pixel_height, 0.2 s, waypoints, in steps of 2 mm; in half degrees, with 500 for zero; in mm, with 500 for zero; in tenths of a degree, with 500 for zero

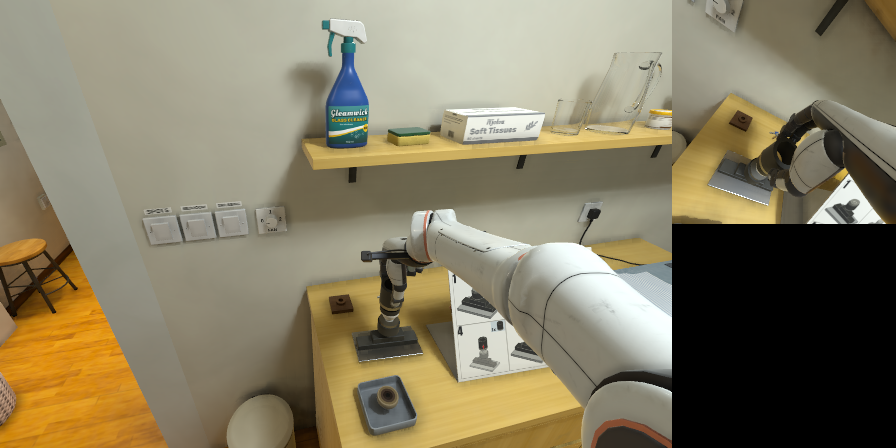R 143 512 602, 0 100 7, -3 -7 100, 50, tips 22 31 177, 34 102 178, 8 102 177, -14 61 79, -31 59 72. Base. Camera 1599, 0 48 88, 100 0 0

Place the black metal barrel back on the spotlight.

R392291542507500500485t501523495i498487497m501488496r499500500l501500501 B500500500
